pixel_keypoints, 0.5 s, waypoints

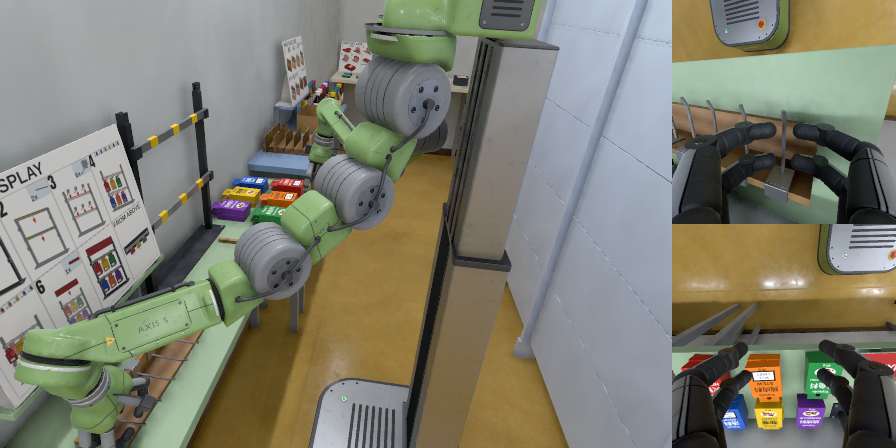R -76 -136 1489, -22 85 47, -13 46 -88, 79, tips 18 -48 147, 18 47 147, -18 47 147, -18 -47 147. L -359 339 743, -1 67 74, -18 73 -66, 15, tips 18 16 131, 18 -15 131, -18 -15 131, -18 15 130. Base. Camera 698, 6 -88 -47

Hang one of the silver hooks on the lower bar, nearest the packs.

R484391500479431503474449497t500500500i500501499m500501499r500500500 L264755504288806508295783499t500495500i500505500m500505500r500495500 B500500500
